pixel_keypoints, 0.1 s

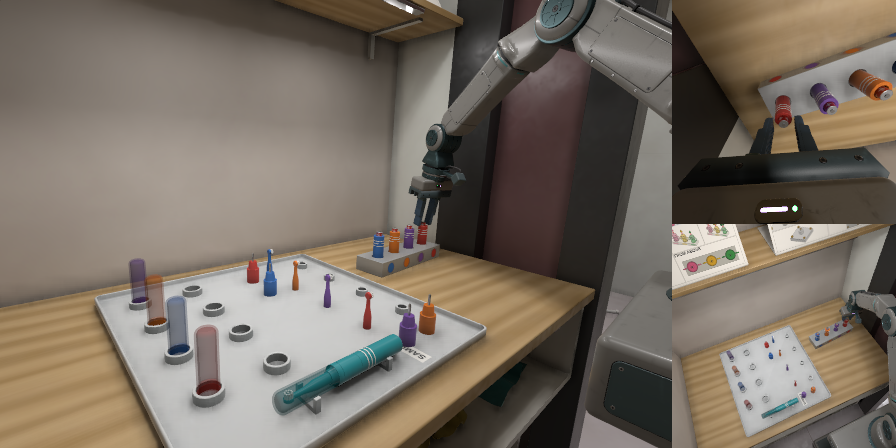R 241 -11 976, -14 92 37, -86 7 -50, 29. Base. Camera 284, 3 -98 -21

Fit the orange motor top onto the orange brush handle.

R596426498 B500500500
